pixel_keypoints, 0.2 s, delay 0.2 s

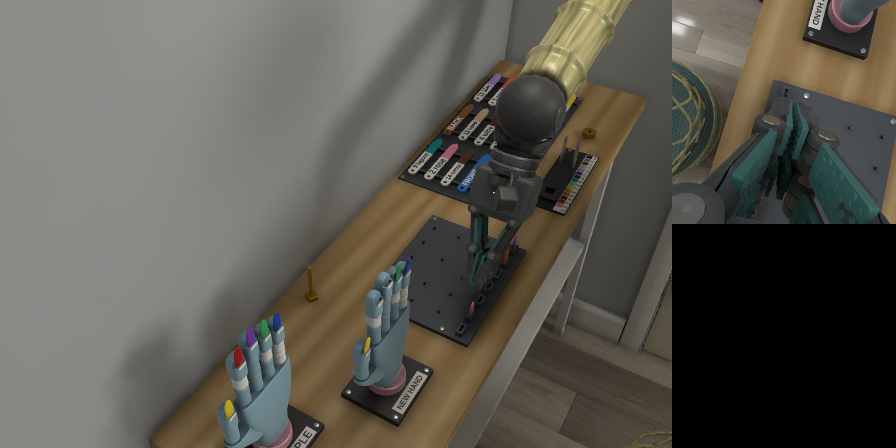R 203 64 972, -21 92 32, -84 -34 42, 2. Camera 791, -3 -74 -67

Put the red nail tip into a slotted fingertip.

R649405411630541416617534414
